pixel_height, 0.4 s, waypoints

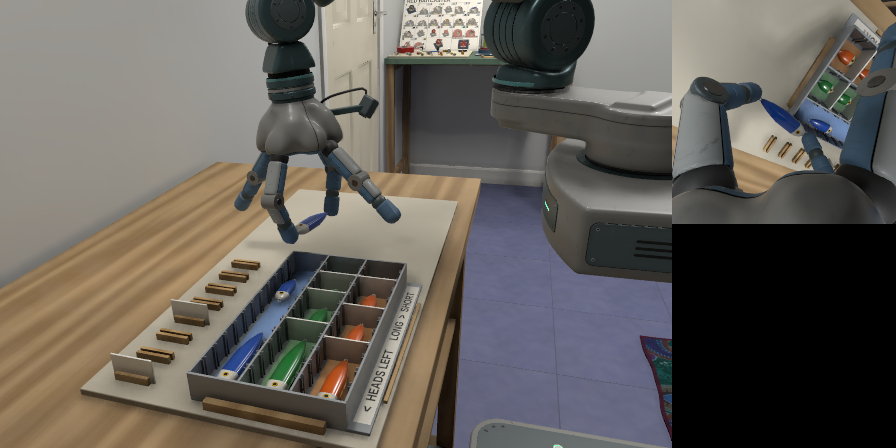R -44 288 696, 9 99 -5, -52 1 -85, 78, tips 0 -48 157, 122 0 140, 0 49 158, -121 0 141. Base. Camera 370, -1 39 92, 100 4 0

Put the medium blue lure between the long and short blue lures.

R290258072499479500497t500501500i501500500m500499499r500500500 B500500500
